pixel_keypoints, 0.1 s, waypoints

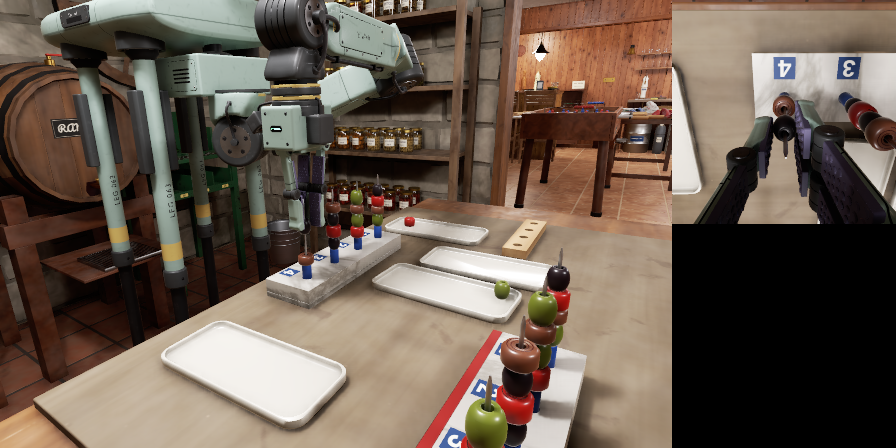R -46 -13 583, 3 96 29, 57 -26 78, 16. Base. Camera 291, -3 -96 -29

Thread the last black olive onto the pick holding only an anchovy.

R463368507460501510473493503 B499500500
